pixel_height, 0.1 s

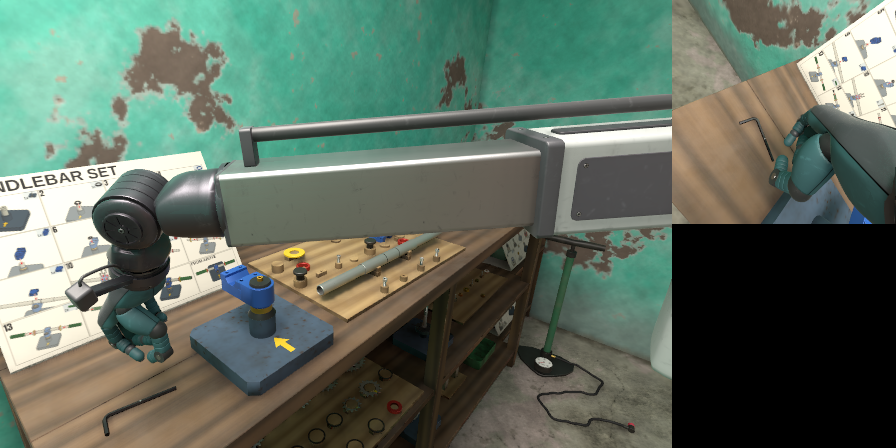R -240 366 428, 35 94 -4, -84 33 43, 3, tips 17 32 104, 18 64 105, 6 37 87, -8 32 78, -18 32 70. Base. Camera 433, 1 36 93, 100 -2 0

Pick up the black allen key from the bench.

R145368057505516507500t500500500i500500500m500499499r500500500l500500500 B500500500
